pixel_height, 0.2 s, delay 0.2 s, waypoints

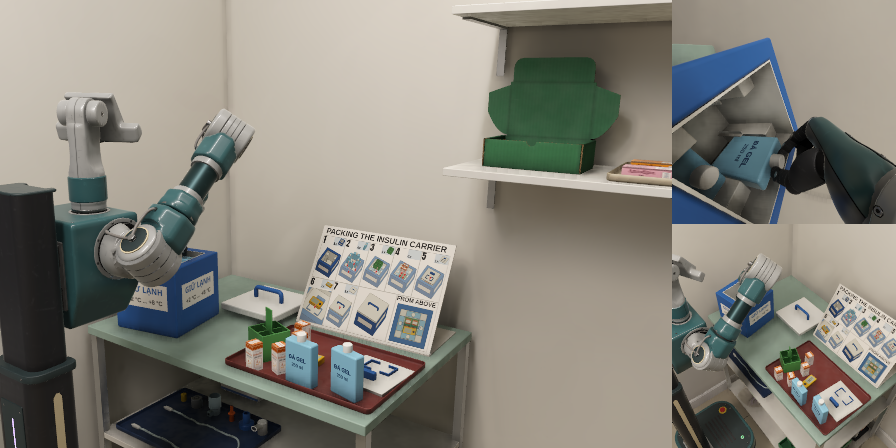R -455 481 1721, 20 80 56, -93 -2 36, 8, tips 17 30 125, 17 60 126, 7 45 62, -10 43 56, -22 41 51. Base. Camera 677, 0 22 98, 100 -2 0

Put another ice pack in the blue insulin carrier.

R178263156500500500492t502521493i503478491m500500500r500499500l501499501 B500500500
